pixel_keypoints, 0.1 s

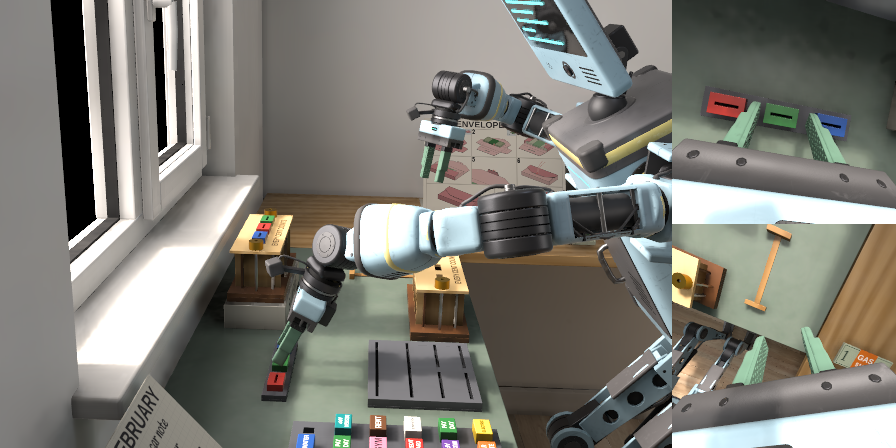R 226 -115 1897, -20 97 16, -53 -25 81, 44. L -91 213 1383, -47 84 27, 6 -28 96, 58. Base. Camera 634, 2 -96 -28

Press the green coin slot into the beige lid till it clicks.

R606351500 L479613502449683502444712502 B500500500
